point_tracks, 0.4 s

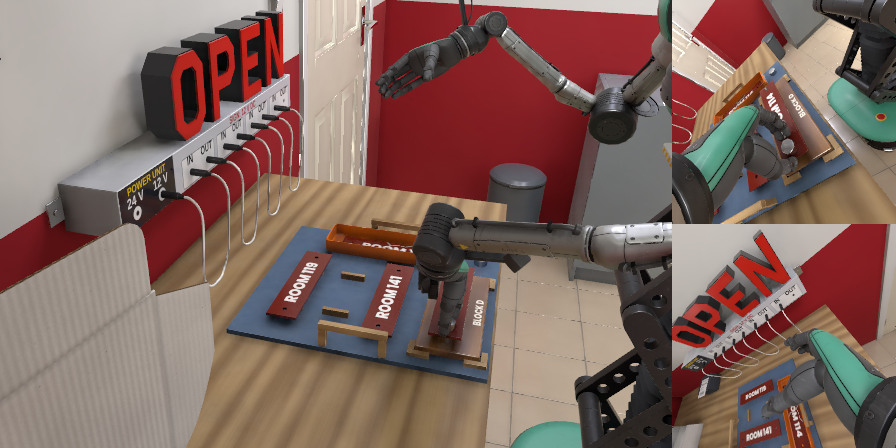R 137 -289 1274, -51 69 -51, -72 -2 69, 96, tips 15 -12 123, 21 106 124, 4 106 125, -13 107 122, -28 104 102. L 173 147 981, -3 90 44, -31 41 -86, 34, tips 15 -22 125, 24 -71 125, 7 -71 125, -10 -42 61, -22 -40 55. Base. Camera 633, 2 -89 -45
0: (429.1, 46.6, 1.335)
1: (426.7, 75.2, 1.234)
2: (380.8, 82.9, 1.314)
3: (0.015, -0.012, 0.123)
4: (0.021, 0.106, 0.124)
5: (0.004, 0.106, 0.125)
6: (-0.013, 0.107, 0.122)
7: (-0.028, 0.104, 0.102)
10: (455.0, 249.8, 0.928)
11: (443.4, 327.4, 0.958)
12: (449.1, 308.5, 1.004)
13: (0.015, -0.022, 0.125)
14: (0.024, -0.071, 0.125)
15: (0.007, -0.071, 0.125)
16: (-0.010, -0.042, 0.061)
17: (-0.022, -0.040, 0.055)
base: (0.000, 0.000, 0.000)

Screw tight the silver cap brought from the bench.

0: (429.0, 46.7, 1.336)
1: (426.6, 75.3, 1.234)
2: (380.7, 83.0, 1.315)
10: (455.6, 249.8, 0.926)
11: (456.8, 327.2, 0.958)
12: (437.4, 308.1, 1.002)
14: (0.023, -0.071, 0.125)
16: (-0.010, -0.040, 0.065)
17: (-0.021, -0.040, 0.058)
